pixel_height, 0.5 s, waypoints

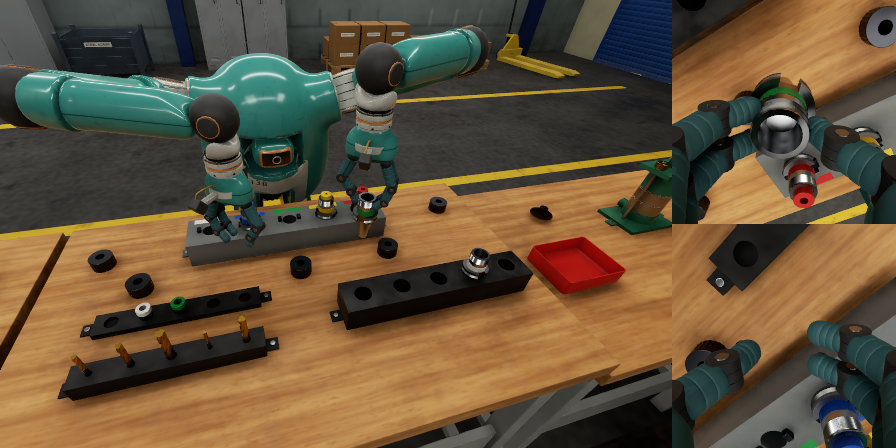R -175 429 483, 0 100 0, -91 0 41, 29, tips 0 -24 146, 12 23 146, -12 23 147. L 71 364 529, 1 100 0, -96 1 28, 25, tips 0 21 145, 12 -22 146, -12 -21 146. Base. Camera 549, 2 63 78, 100 -3 0

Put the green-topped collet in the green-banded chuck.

R184274091499500500501t500500499i500501500m500500500 L307174193500567499485t500472486i500523491m500523491 B500500500
